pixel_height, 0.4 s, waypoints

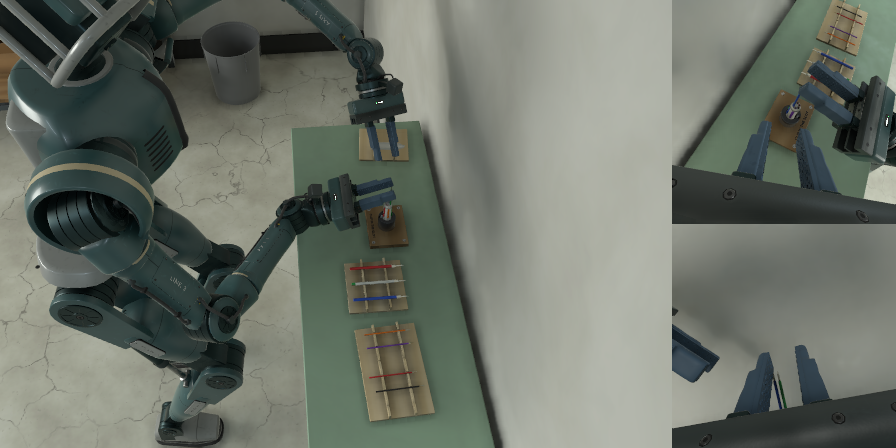R 103 1009 878, 94 -32 9, 10 0 -100, 25. L 102 991 965, 22 75 -62, -94 0 -33, 28. Base. Camera 1154, 0 79 62, 100 0 0

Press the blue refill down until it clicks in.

R387192136500500500500 L385152162 B500500500
